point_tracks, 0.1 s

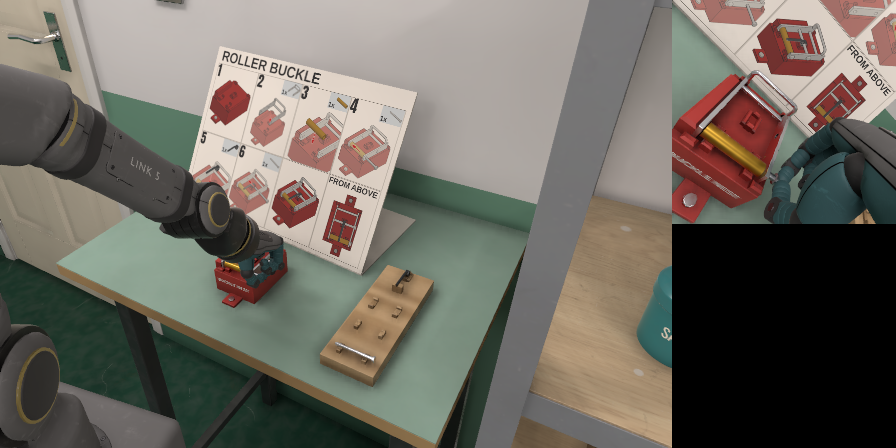R -108 87 801, -1 82 57, 62 -44 64, 0, tips 14 35 90, 16 42 92, 5 36 57. Base. Camera 573, 0 -82 -58
0: (257.1, 214.5, 0.732)
1: (258.5, 284.2, 0.794)
2: (267.9, 277.3, 0.807)
3: (0.014, 0.035, 0.090)
4: (0.016, 0.042, 0.092)
5: (0.005, 0.036, 0.057)
base: (0.000, 0.000, 0.000)

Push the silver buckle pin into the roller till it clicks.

0: (250.7, 211.6, 0.736)
1: (253.2, 281.3, 0.799)
2: (262.7, 274.4, 0.811)
3: (0.016, 0.042, 0.085)
4: (0.018, 0.034, 0.086)
5: (0.005, 0.036, 0.054)
